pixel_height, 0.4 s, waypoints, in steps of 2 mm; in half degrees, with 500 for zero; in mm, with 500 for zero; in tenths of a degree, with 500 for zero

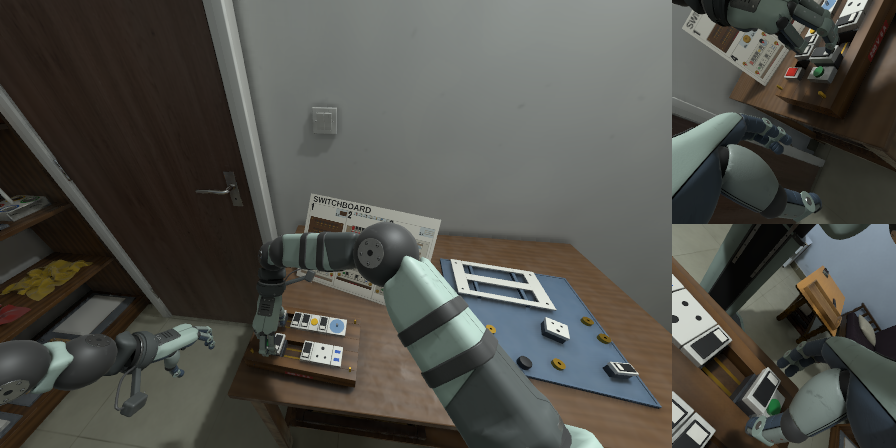R -143 541 284, 1 100 2, -16 2 -99, 57, tips 13 5 104, 20 75 105, 6 75 105, -8 34 55. L -312 532 229, 0 100 1, -49 1 -87, 55, tips 12 -6 105, 20 -73 106, 5 -74 106, -9 -34 55. Base. Camera 1412, 0 59 81, 100 0 0

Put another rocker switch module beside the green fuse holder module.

R280323438509500499497t500501500i500499500m500498500r500500501 L194356440500500500499t500499500i500500500m500500500r500500500 B500500500
